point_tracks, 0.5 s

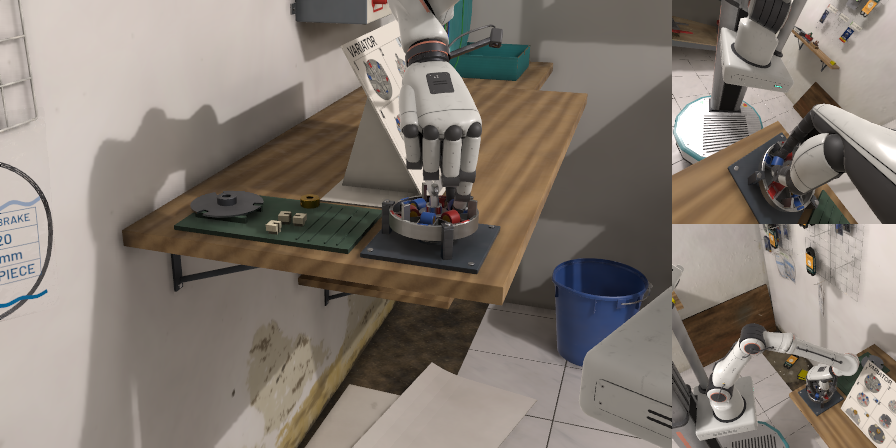R 176 -41 1175, 7 92 37, 9 37 -93, 5, tips 21 47 176, 23 82 178, 10 64 89, -14 61 79, -31 60 72. Base. Camera 473, -1 -93 -37
0: (454.4, 114.8, 1.130)
1: (453.5, 192.1, 1.187)
2: (457.4, 197.9, 1.163)
3: (0.021, 0.047, 0.176)
4: (0.023, 0.082, 0.178)
5: (0.010, 0.064, 0.089)
6: (-0.014, 0.061, 0.079)
7: (-0.031, 0.060, 0.072)
base: (0.000, 0.000, 0.000)

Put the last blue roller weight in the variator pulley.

0: (453.2, 114.5, 1.130)
1: (453.0, 191.4, 1.188)
2: (457.7, 198.3, 1.160)
3: (0.021, 0.043, 0.176)
4: (0.022, 0.086, 0.178)
5: (0.010, 0.064, 0.090)
